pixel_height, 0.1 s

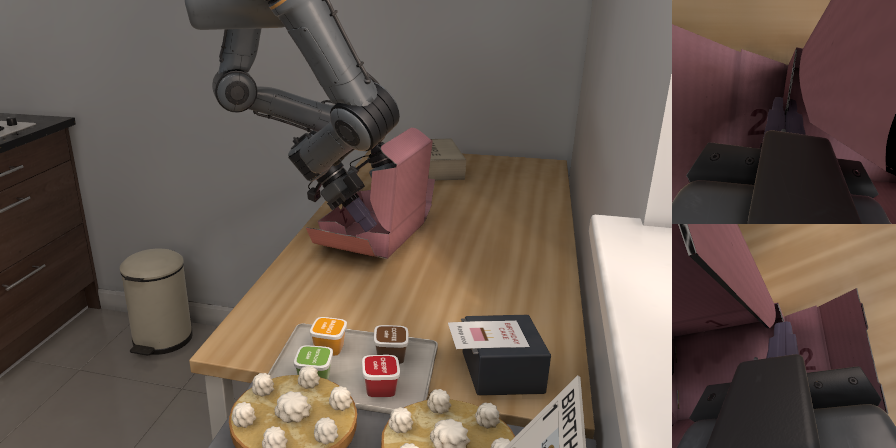R 62 570 1321, 58 75 -32, -48 0 -88, 0. L 158 614 1530, 37 91 -20, -48 0 -88, 5. Base. Camera 648, -1 39 92, 100 2 0

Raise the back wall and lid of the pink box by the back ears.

R373223078501496500500 L403205034500496500495 B487505483
